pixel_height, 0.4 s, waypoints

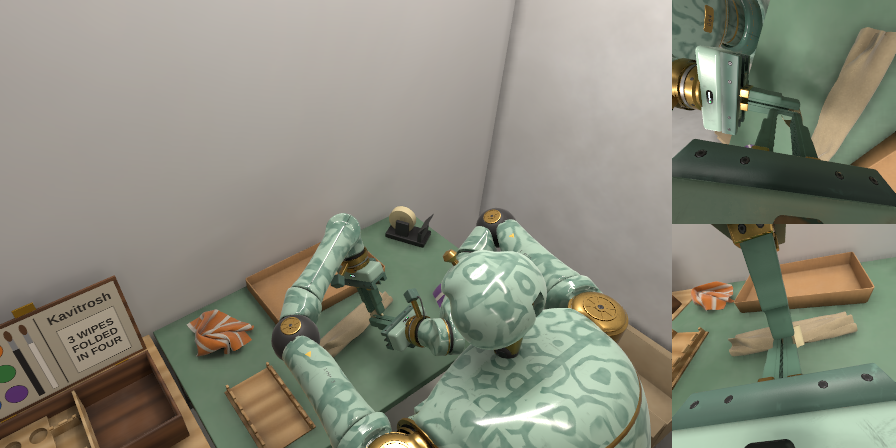R 60 1004 849, -67 44 60, 67 0 74, 2. L 58 967 858, 34 90 -29, -67 44 60, 20. Base. Camera 1087, -2 64 77, 100 4 0

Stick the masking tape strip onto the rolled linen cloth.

R375320082500500500499 L375310111500500500500 B500500500
